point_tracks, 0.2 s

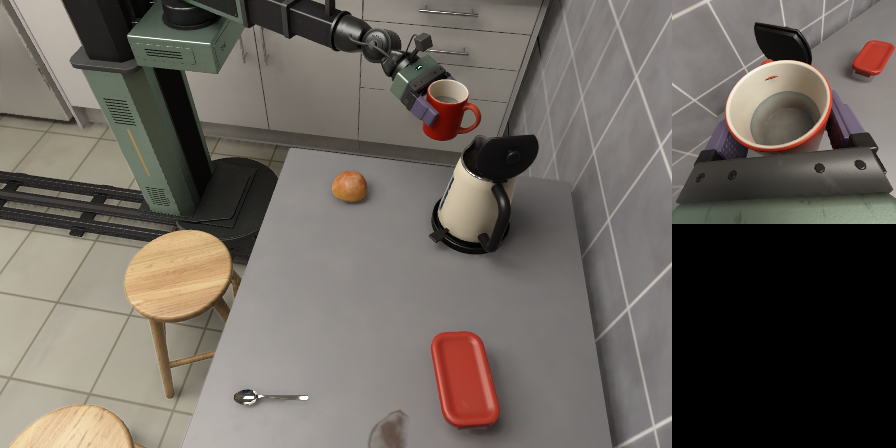R 216 -235 939, 66 72 -19, -72 55 -42, 79. Camera 896, -1 -62 -78
0: (401.6, 65.4, 0.962)
1: (458.4, 94.4, 0.960)
2: (427.5, 116.4, 0.918)

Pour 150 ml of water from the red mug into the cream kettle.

0: (414.8, 58.7, 0.977)
1: (469.9, 85.5, 0.978)
2: (447.1, 106.6, 0.944)
